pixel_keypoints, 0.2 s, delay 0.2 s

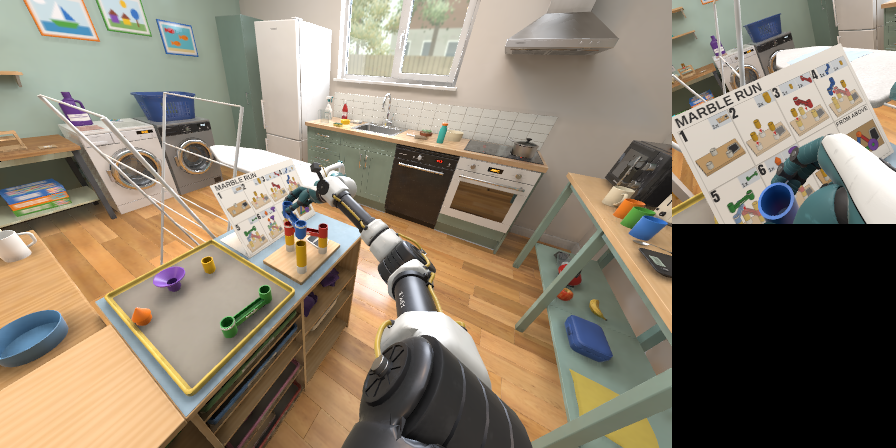R -171 -65 801, -81 57 15, -24 -55 80, 29, tips 15 23 124, 24 67 125, 6 69 125, -10 43 56, -22 42 51. Base. Head -57 31. Camera 1419, 6 -83 -56

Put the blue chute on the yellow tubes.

R478446509452479515451472500t503516496i498491498m500493498r500500500l500500500 B500500500
